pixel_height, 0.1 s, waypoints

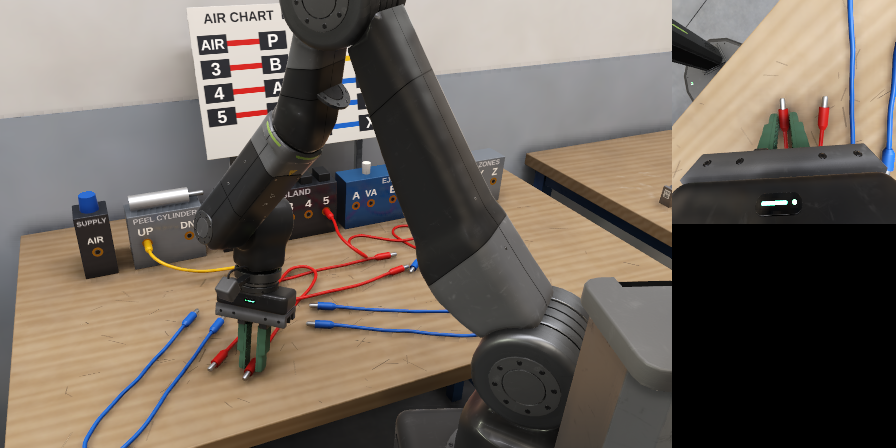R -118 626 709, -7 97 -25, -96 0 29, 16. Base. Camera 642, 1 48 88, 100 -2 0

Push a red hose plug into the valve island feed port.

R252359016500500500484 B500500500
